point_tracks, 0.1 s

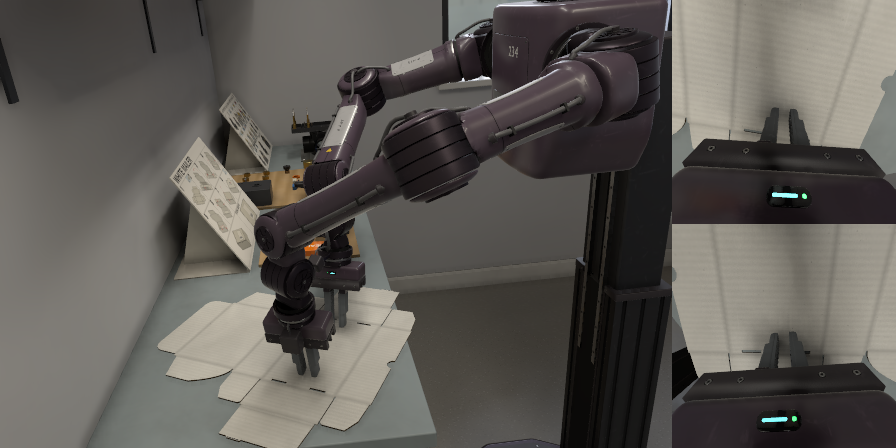R 1 194 1110, 2 98 22, -94 -5 33, 14. L -49 255 973, 13 85 52, 95 5 -32, 14. Base. Camera 1476, -8 -92 -38
0: (334.3, 261.9, 1.084)
1: (343.7, 319.7, 1.104)
2: (327.7, 317.9, 1.116)
10: (295.9, 315.2, 0.911)
11: (316.2, 367.9, 0.968)
12: (298.2, 365.3, 0.979)
base: (0.000, 0.000, 0.000)

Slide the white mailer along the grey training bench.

0: (328.1, 258.8, 1.104)
1: (339.0, 315.1, 1.127)
2: (323.0, 314.3, 1.135)
10: (301.7, 312.1, 0.925)
11: (320.6, 362.9, 0.985)
12: (302.2, 361.5, 0.993)
